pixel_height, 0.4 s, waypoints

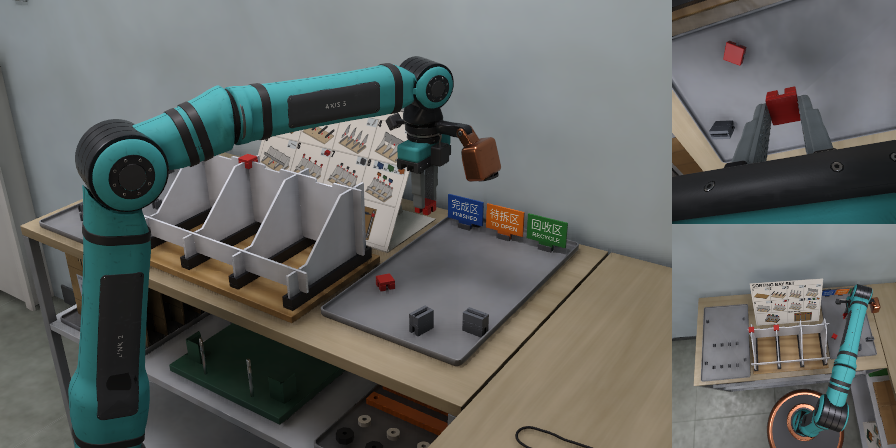R 136 649 1418, 1 100 -1, 64 0 77, 29. Base. Camera 827, -2 44 90, 100 5 0

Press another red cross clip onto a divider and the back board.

R352158236501499501472 B500500500
